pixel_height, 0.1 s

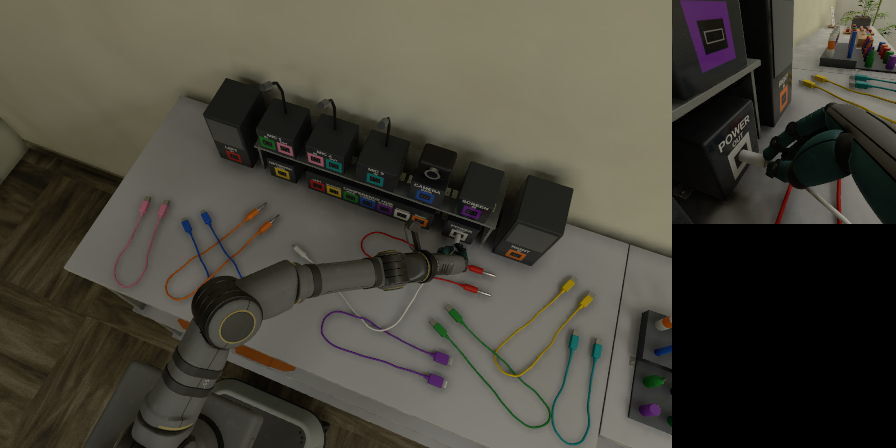R 241 964 388, 27 71 65, 92 0 -38, 0, tips 12 34 104, 23 43 105, 5 41 105. Base. Camera 1000, -1 91 42, 100 1 0

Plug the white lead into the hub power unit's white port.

R452246035501499500500t505532482i493486493m499486491 B500500500
